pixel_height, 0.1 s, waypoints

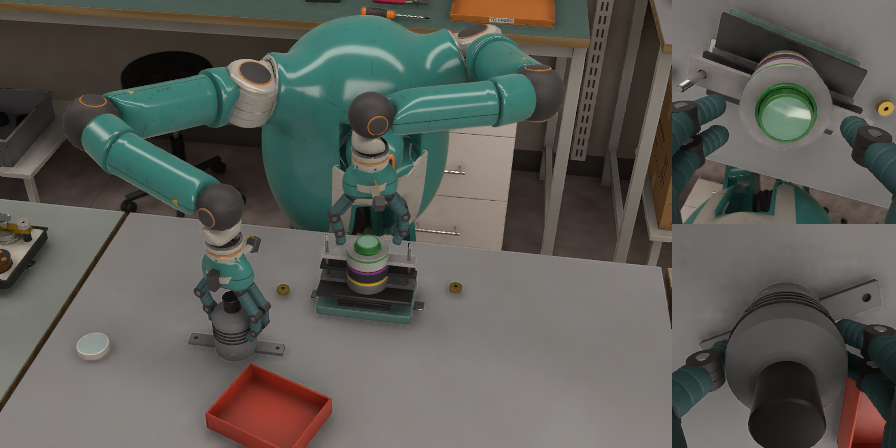R -188 994 1077, 0 100 0, 88 0 -48, 64, tips 0 -40 145, 12 41 146, -12 40 146. L 42 902 1189, -1 100 1, -99 -1 -12, 78, tips 0 48 146, 12 -47 147, -12 -47 146. Base. Camera 1051, -1 59 80, 100 2 0

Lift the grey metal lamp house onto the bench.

R232320056500498500507t500496500i500504500m500504500 L368245125500500500501t500500500i500500500m500500500 B500500500
